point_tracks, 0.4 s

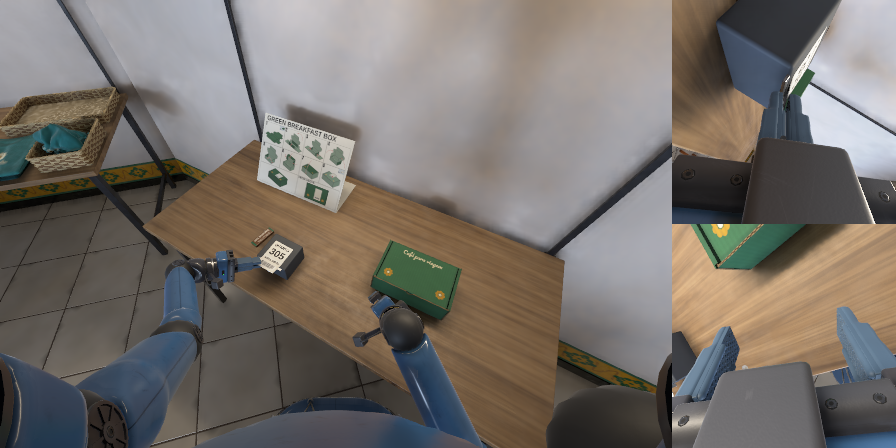R 135 238 737, 4 17 98, 62 77 -16, 94. L -264 128 907, 87 -7 48, 21 -84 -50, 4. Base. Camera 880, 0 -62 -79
0: (392.4, 318.8, 0.619)
1: (371.2, 294.0, 0.746)
2: (398.6, 328.4, 0.728)
10: (216.7, 266.9, 0.850)
11: (256.0, 258.7, 0.901)
12: (255.5, 264.3, 0.913)
base: (0.000, 0.000, 0.000)

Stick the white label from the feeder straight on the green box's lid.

0: (392.3, 318.7, 0.619)
1: (371.2, 294.0, 0.746)
2: (398.6, 328.4, 0.728)
10: (216.7, 266.9, 0.849)
11: (255.9, 259.2, 0.902)
12: (255.5, 263.9, 0.912)
